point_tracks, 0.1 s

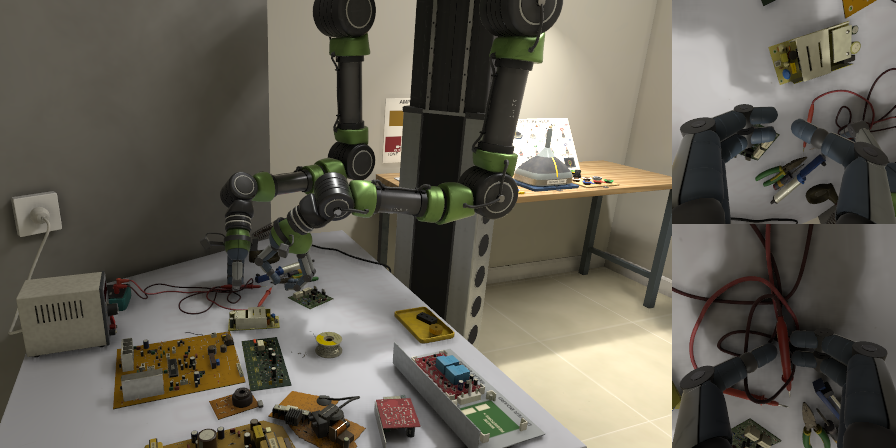R -240 156 1227, -10 95 30, -20 -31 93, 13, tips 0 -15 129, 12 15 131, -12 14 131. L -115 134 1111, -19 92 33, -96 -25 14, 14, tips 0 16 129, 12 -15 131, -12 -15 131. Base. Camera 543, 2 -95 -31
0: (236.7, 241.2, 1.191)
1: (234.6, 291.4, 1.212)
2: (234.3, 285.5, 1.242)
3: (0.000, -0.015, 0.129)
4: (0.012, 0.015, 0.131)
5: (-0.012, 0.014, 0.131)
10: (290.6, 234.1, 1.071)
11: (274.3, 282.9, 1.114)
12: (288.9, 287.1, 1.109)
13: (0.000, 0.016, 0.129)
14: (0.012, -0.015, 0.131)
15: (-0.012, -0.015, 0.131)
base: (0.000, 0.000, 0.000)

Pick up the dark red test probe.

0: (236.6, 241.4, 1.191)
1: (234.5, 291.4, 1.212)
2: (234.2, 285.8, 1.241)
3: (0.000, -0.013, 0.129)
4: (0.012, 0.012, 0.131)
5: (-0.012, 0.012, 0.131)
10: (290.5, 234.3, 1.071)
11: (274.2, 283.1, 1.114)
12: (288.9, 287.2, 1.109)
13: (0.000, 0.016, 0.130)
